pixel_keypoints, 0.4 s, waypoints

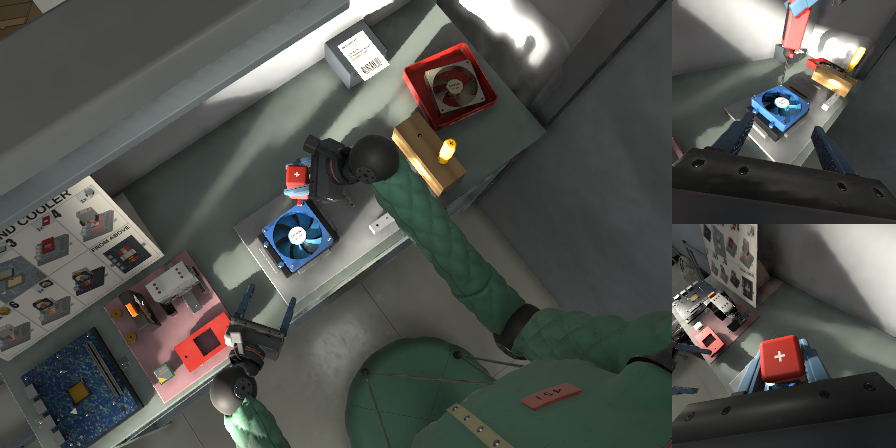R -87 -89 1130, -74 11 66, 5 -97 23, 42. L -135 154 1184, 28 -78 57, 95 30 -6, 80. Base. Camera 2135, 0 -23 -97

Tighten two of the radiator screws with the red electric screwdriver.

R501418507456452507458415505 L414684500 B500500500
